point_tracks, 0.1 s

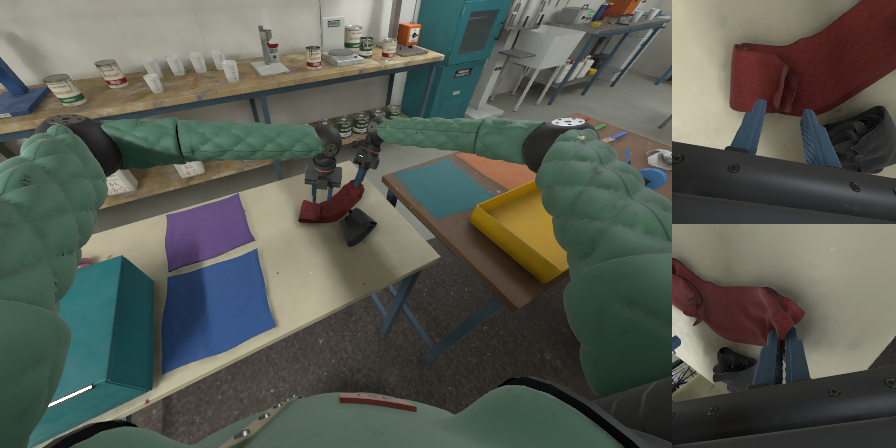R 83 -156 916, -34 87 36, 54 -14 83, 5. L -49 -86 796, -10 65 75, 99 10 5, 38. Base. Head -5 48. Camera 620, 0 -66 -75
0: (368.2, 153.0, 0.873)
1: (354.8, 183.1, 0.905)
2: (357.8, 183.1, 0.926)
10: (323.0, 168.2, 0.706)
11: (329.1, 198.5, 0.798)
12: (312.2, 196.6, 0.795)
base: (0.000, 0.000, 0.000)
head: (-0.086, 0.838)

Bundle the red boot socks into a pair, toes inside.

0: (368.3, 153.0, 0.873)
1: (355.2, 183.1, 0.908)
2: (357.5, 183.1, 0.924)
10: (315.4, 167.7, 0.707)
11: (325.4, 197.7, 0.796)
12: (308.4, 196.9, 0.797)
